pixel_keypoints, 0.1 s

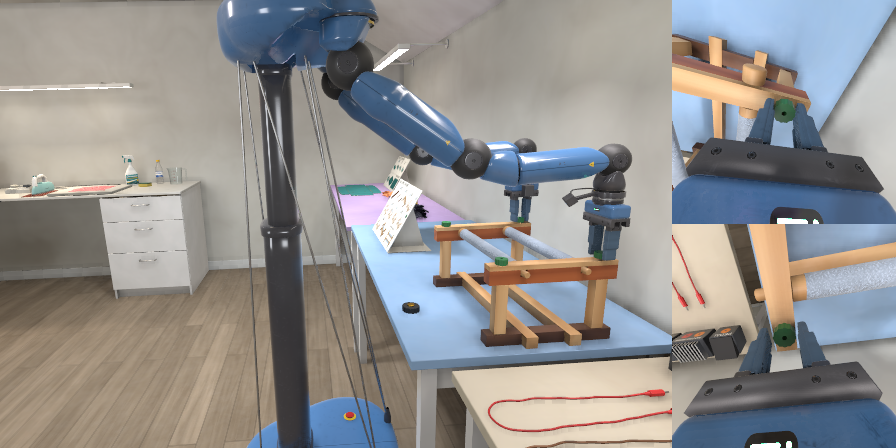R 648 69 1045, 3 97 23, -11 -23 97, 39. L 614 -22 1435, 3 97 23, 98 -7 16, 29. Base. Camera 1371, -3 -97 -23

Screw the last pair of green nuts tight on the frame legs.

R768468501775545505750536497 L683436500688489494675488506 B500500500
